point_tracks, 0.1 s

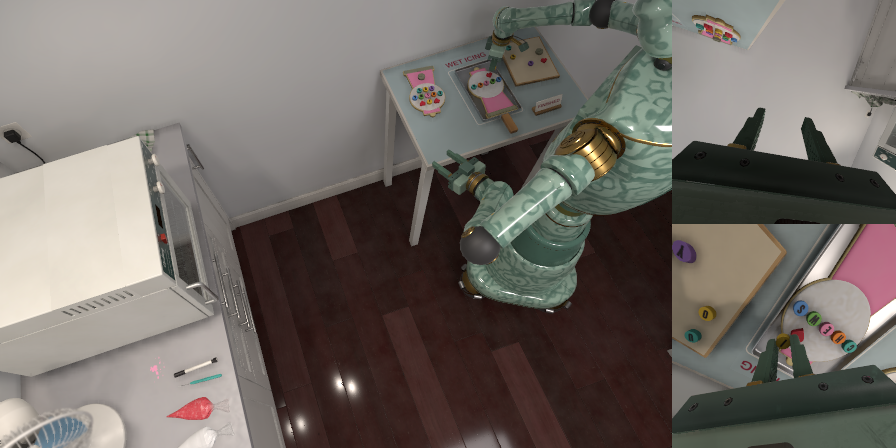R 589 -595 1747, 8 42 91, -39 85 -36, 18. L 334 -200 1453, -61 -58 54, -77 60 -22, 52. Base. Camera 1428, -8 -42 -91
0: (500.0, 39.2, 1.639)
1: (493.6, 60.3, 1.754)
2: (490.9, 67.7, 1.740)
10: (471.7, 179.4, 1.389)
11: (433.9, 165.4, 1.445)
12: (450.5, 152.2, 1.461)
base: (0.000, 0.000, 0.000)

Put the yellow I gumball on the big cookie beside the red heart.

0: (491.1, 46.4, 1.638)
1: (485.0, 67.2, 1.753)
2: (482.6, 74.3, 1.740)
